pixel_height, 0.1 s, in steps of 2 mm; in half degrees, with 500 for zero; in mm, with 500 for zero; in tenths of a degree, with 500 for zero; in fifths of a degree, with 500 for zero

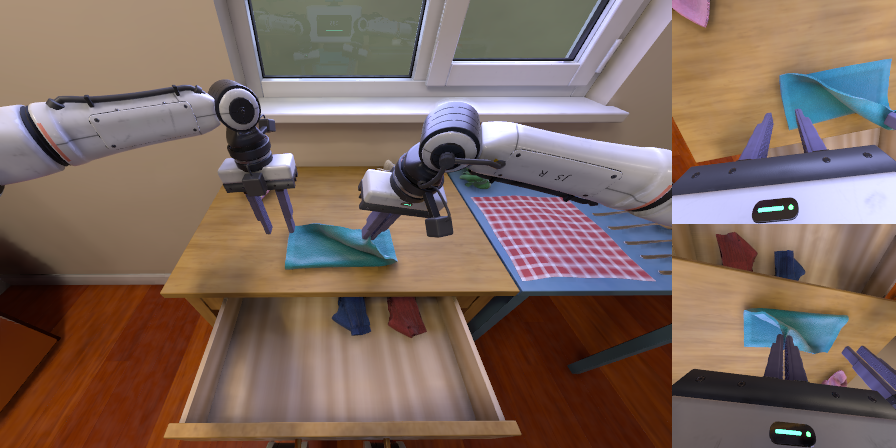R 71 362 336, -24 93 28, -97 -22 -7, 4. L -128 377 369, 9 100 0, 100 -9 -1, 42. Base. Head 0 45. Camera 1285, 0 71 71, 100 0 0

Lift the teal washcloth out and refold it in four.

R367235460499500500496 L279226454 B500500500
